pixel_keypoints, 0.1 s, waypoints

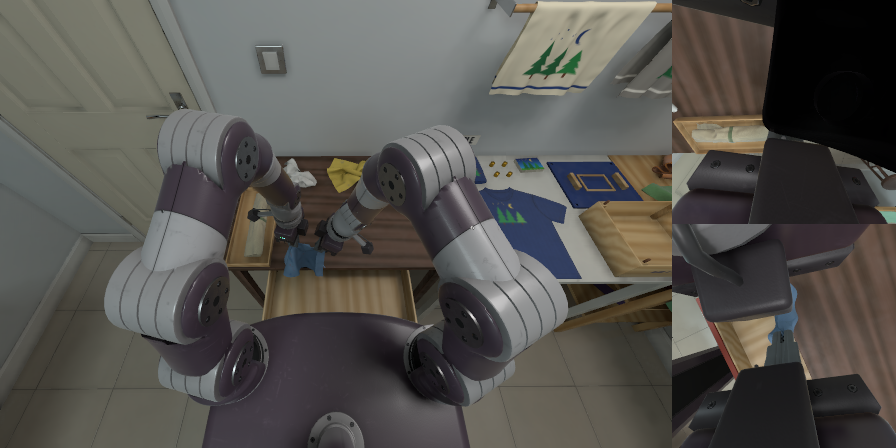R -46 65 760, -42 40 82, 24 -82 52, 3. L -123 51 775, -3 53 85, -23 82 -52, 2. Base. Head 0 57. Camera 1628, 0 -54 -84

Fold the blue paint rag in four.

R512498496491526499495513504 L463475506466513508468507502 B500500500 E505500
